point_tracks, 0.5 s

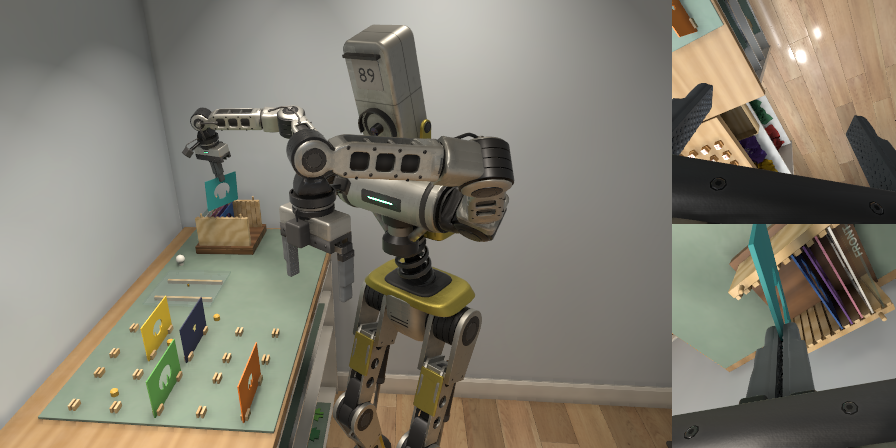R -389 -156 1784, 15 82 55, -86 -16 48, 2. L -28 89 849, 4 91 41, 72 26 -65, 110. Base. Camera 860, -4 -91 -41
0: (209.0, 144.0, 1.719)
1: (221.5, 176.8, 1.779)
2: (216.6, 176.0, 1.790)
10: (312.7, 209.4, 0.799)
11: (346.9, 292.8, 0.807)
12: (290.2, 266.0, 0.891)
base: (0.000, 0.000, 0.000)

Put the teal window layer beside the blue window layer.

0: (217.6, 140.4, 1.774)
1: (227.2, 171.9, 1.841)
2: (221.7, 171.7, 1.845)
10: (312.8, 209.4, 0.799)
11: (347.0, 292.8, 0.807)
12: (290.3, 265.9, 0.891)
